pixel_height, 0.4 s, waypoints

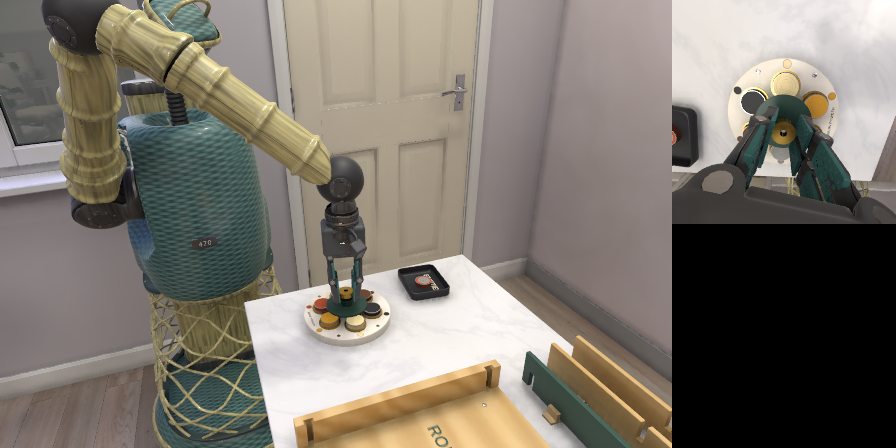R -9 499 749, 0 100 0, -100 0 -7, 27. Camera 574, -2 43 90, 100 6 0

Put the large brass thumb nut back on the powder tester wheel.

R345287072500561500491
